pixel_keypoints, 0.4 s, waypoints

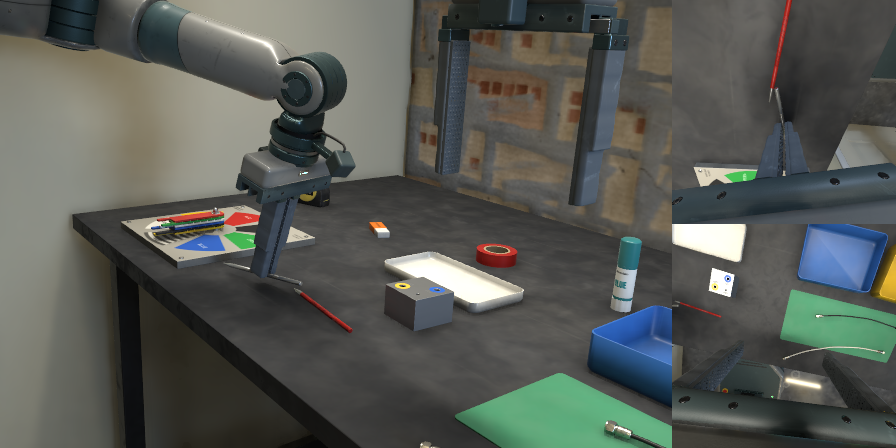R 150 -43 593, -4 96 27, 65 23 -73, 128. L -97 56 936, -26 86 44, -63 19 -75, 5. Camera 343, 4 -96 -27

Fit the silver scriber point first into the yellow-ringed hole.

R686207500606402500749448500 L458319478466462440477458437
